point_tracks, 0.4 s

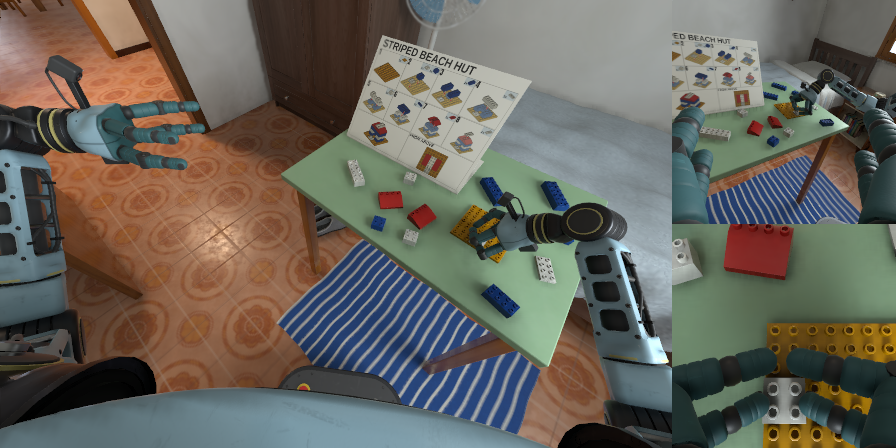R 335 24 618, -46 10 88, 68 -59 43, 5, tips 19 -12 106, 19 9 105, -19 18 109, -19 -18 109. L -233 -141 383, 98 -6 20, 20 66 -73, 112, tips 19 66 131, 19 -66 131, -19 -66 131, -19 66 131. Base. Camera 1260, 0 -58 -81
0: (524.8, 228.8, 0.512)
1: (467.8, 235.9, 0.613)
2: (472.3, 229.8, 0.623)
3: (0.019, -0.012, 0.106)
4: (0.019, 0.009, 0.105)
5: (-0.019, 0.018, 0.109)
6: (-0.019, -0.018, 0.109)
10: (91.4, 130.6, 0.358)
11: (171.2, 150.7, 0.335)
12: (192.7, 116.5, 0.431)
13: (0.019, 0.066, 0.131)
14: (0.019, -0.066, 0.131)
15: (-0.019, -0.066, 0.131)
16: (-0.019, 0.066, 0.131)
base: (0.000, 0.000, 0.000)

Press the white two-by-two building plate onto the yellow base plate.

0: (522.1, 230.7, 0.519)
1: (466.2, 237.3, 0.619)
2: (470.6, 231.5, 0.630)
4: (0.019, 0.008, 0.104)
5: (-0.019, 0.009, 0.103)
6: (-0.019, -0.009, 0.104)
10: (91.3, 130.6, 0.358)
11: (171.0, 150.7, 0.335)
12: (192.5, 116.6, 0.431)
